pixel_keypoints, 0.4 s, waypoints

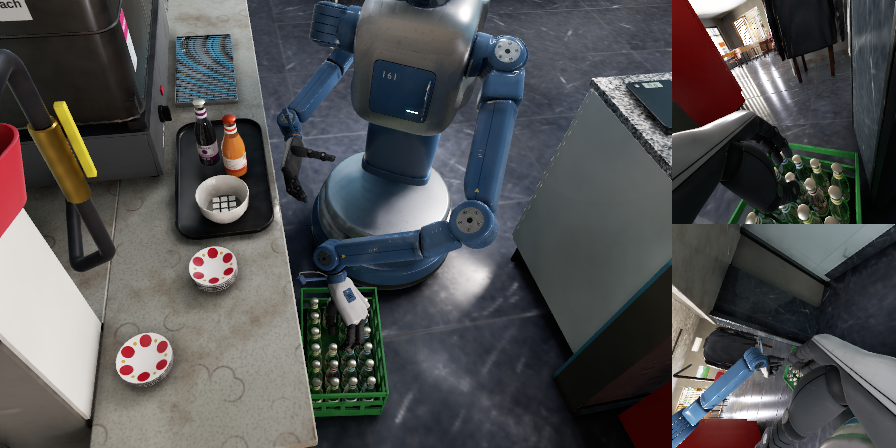R -68 -164 1666, 76 49 -43, -60 79 -16, 136, tips 21 -16 175, 30 148 177, 6 149 178, -18 150 173, -40 147 146. L 10 358 1529, -17 80 58, -69 -52 51, 42, tips 21 -35 177, 34 -98 178, 8 -98 178, -14 -57 94, -31 -56 85. Camera 1726, 5 -63 -77

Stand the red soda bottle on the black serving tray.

R454405500493401500466454500t500500500i500500500m500500500r500500500l500500500 L508646542493674540509694538t501500500i500500500r500500500l501500499
